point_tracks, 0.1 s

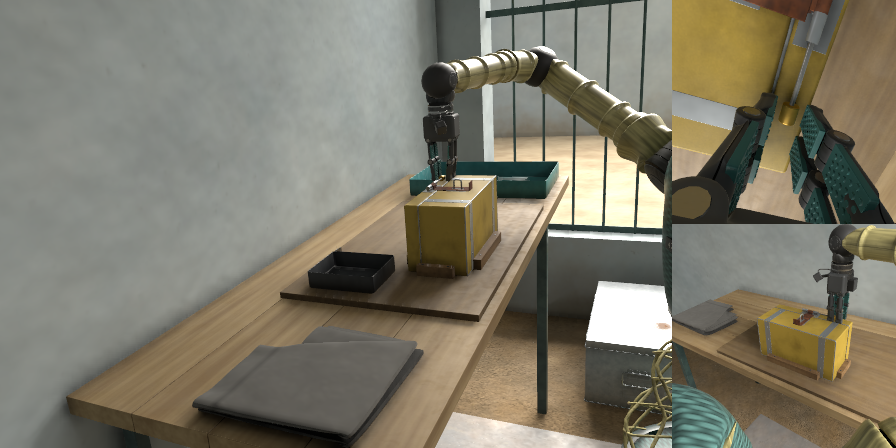R 277 -133 1533, 10 96 28, -89 -5 46, 24. Base. Camera 529, -10 -95 -28
0: (440.3, 124.5, 1.500)
1: (450.9, 171.3, 1.523)
2: (434.3, 171.2, 1.544)
base: (0.000, 0.000, 0.000)

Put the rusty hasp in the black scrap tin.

0: (440.2, 119.6, 1.496)
1: (450.7, 166.5, 1.519)
2: (434.0, 166.5, 1.540)
